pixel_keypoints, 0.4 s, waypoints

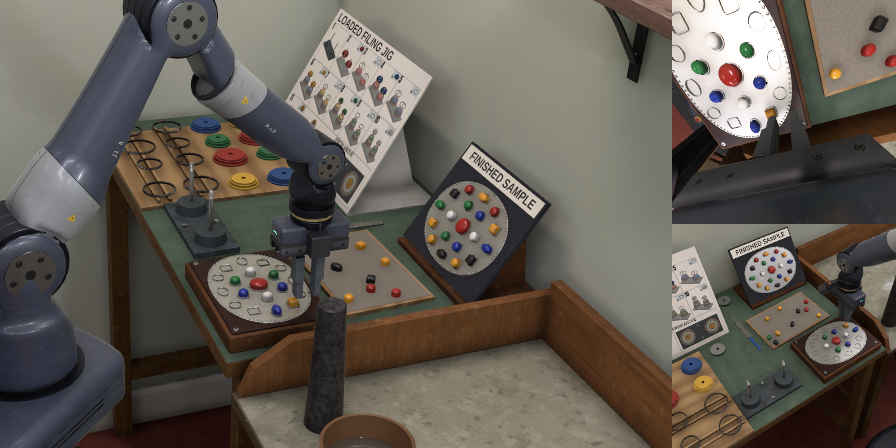R -46 99 1739, -7 88 47, 92 -12 38, 18. Camera 972, 7 -88 -47

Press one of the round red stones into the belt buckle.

R530479531512580530537575531
